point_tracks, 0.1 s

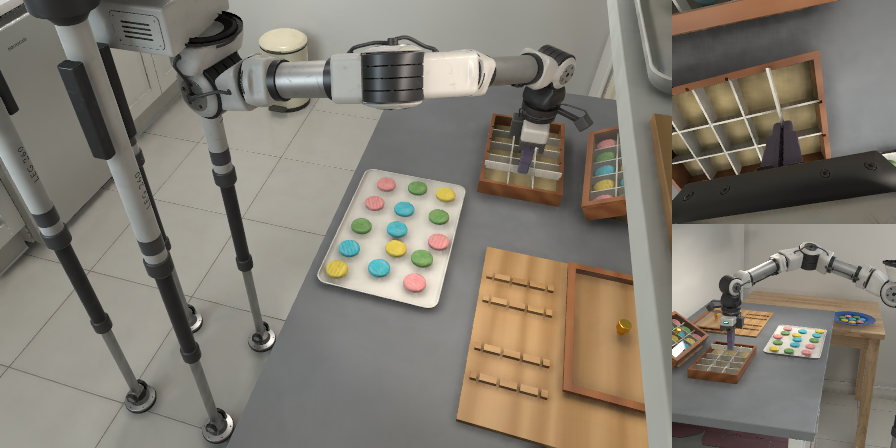R 394 -122 1145, 1 73 69, -31 66 -69, 2. Base. Camera 758, -2 -72 -69
0: (536.8, 115.3, 1.062)
1: (523.2, 161.7, 1.152)
2: (522.5, 167.8, 1.137)
base: (0.000, 0.000, 0.000)

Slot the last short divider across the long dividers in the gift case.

0: (535.9, 117.9, 1.066)
1: (522.5, 164.2, 1.156)
2: (521.9, 169.8, 1.142)
